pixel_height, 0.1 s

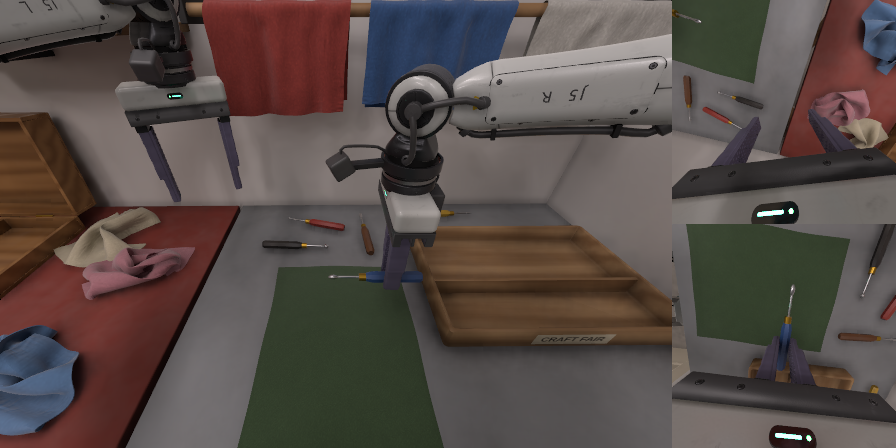R 87 321 291, 0 100 1, 0 -1 100, 18. L -226 228 414, 0 100 2, -91 1 -42, 90. Base. Camera 412, 0 60 80, 100 0 0

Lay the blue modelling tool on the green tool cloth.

R380278087500500500496 L218189174501483500492 B500500500
